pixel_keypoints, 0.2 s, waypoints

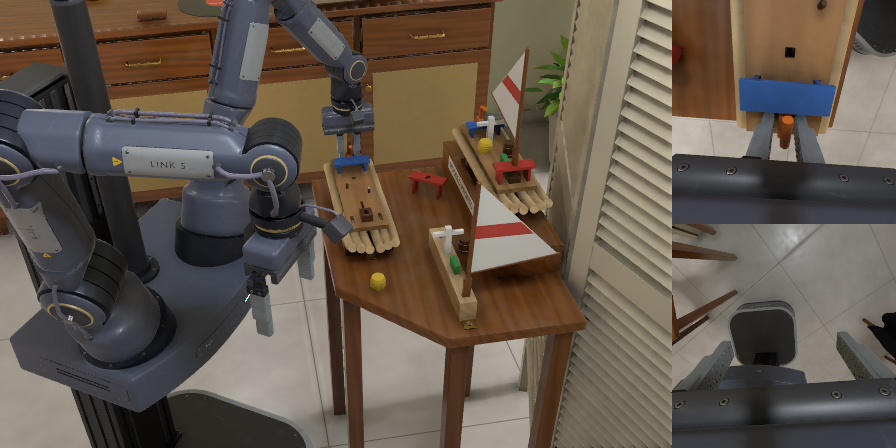R -66 98 1028, 4 80 59, -42 55 -72, 110. L 29 -153 1733, 4 80 60, -99 12 -9, 21. Base. Camera 990, -4 -80 -59

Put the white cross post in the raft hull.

R443501500471565500427655500 L510310490 B500500500
